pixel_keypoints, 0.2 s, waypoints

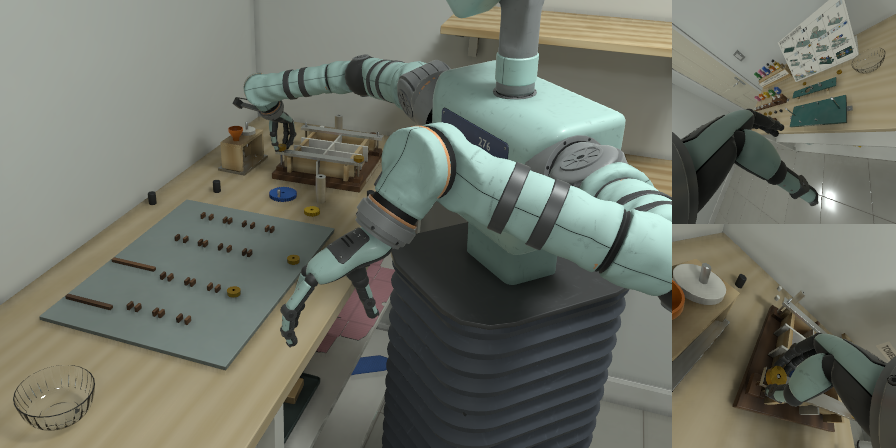R -147 -211 1934, -4 90 44, 61 -33 72, 22, tips 13 21 104, 19 56 105, 5 55 105. L -5 106 783, -2 88 48, 91 -19 38, 81, tips 13 10 103, 18 -89 104, 3 -90 105. Base. Camera 828, 2 -88 -48

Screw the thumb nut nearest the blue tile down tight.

R445317501442386497447377504t500498500i500502500m500502500 L496498501535626501452658501 B500500500
